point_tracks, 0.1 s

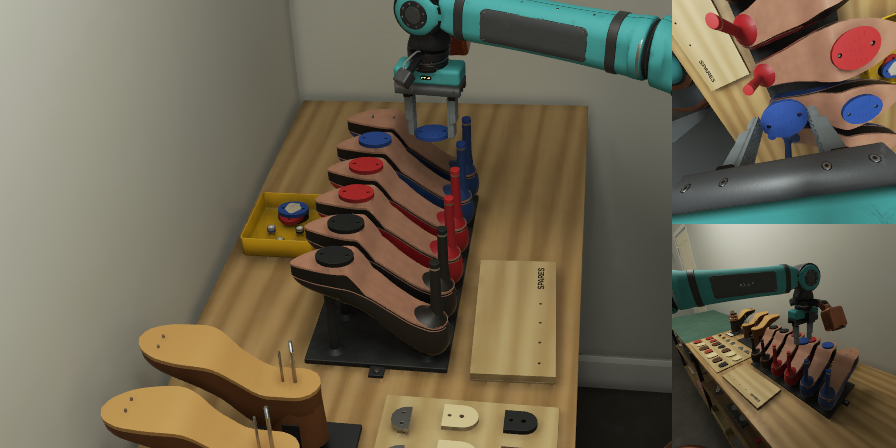R 164 -163 1904, 9 83 55, -94 -11 32, 58. Base. Camera 1174, -8 -83 -55
0: (428.3, 62.9, 1.838)
1: (453.6, 129.0, 1.891)
2: (409.4, 125.2, 1.916)
base: (0.000, 0.000, 0.000)

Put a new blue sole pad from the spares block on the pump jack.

0: (401.3, 45.9, 1.908)
1: (423.3, 110.3, 1.962)
2: (386.7, 106.6, 1.986)
